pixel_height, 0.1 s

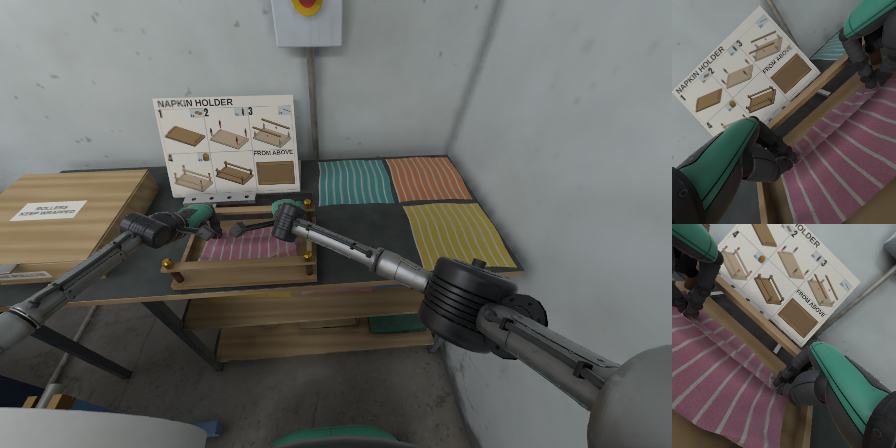R -140 545 498, -6 98 21, -23 -21 95, 0, tips 11 42 124, 21 47 125, 4 52 127, -10 43 56, -22 42 51. L -325 546 482, 4 98 21, -11 21 -97, 0, tips 15 -43 124, 25 -48 125, 6 -49 127, -10 -43 56, -22 -42 51. Base. Head -4 44. Camera 593, 0 73 69, 100 0 0

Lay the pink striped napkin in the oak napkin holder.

R283228048500500500501t506513495i500497498m502493495r500500501l500500501 L214233047t501488494i497504497m499505495r500501502l500500501 B500500500
